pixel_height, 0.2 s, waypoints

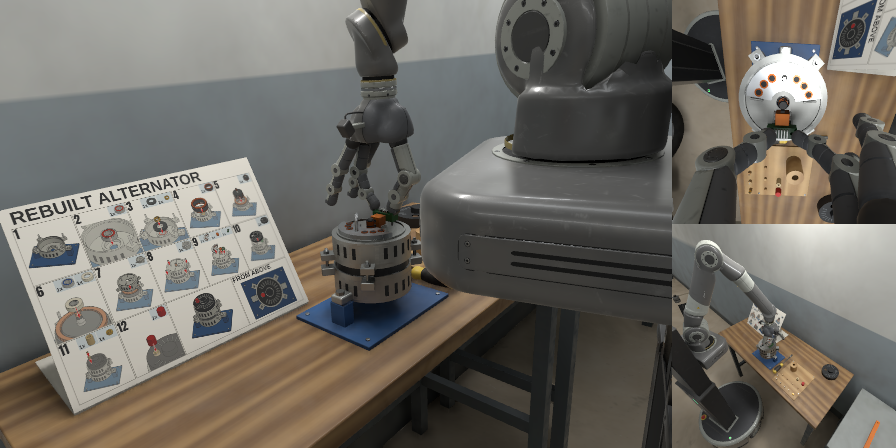R 66 246 864, 0 100 0, -72 0 69, 20, tips 0 -23 176, 30 98 176, 0 20 178, -30 98 176. Base. Camera 433, -2 31 95, 100 7 0

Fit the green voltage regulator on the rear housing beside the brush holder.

R382200184500500500485t500510496i500500500m500484494r500500500 B500500500
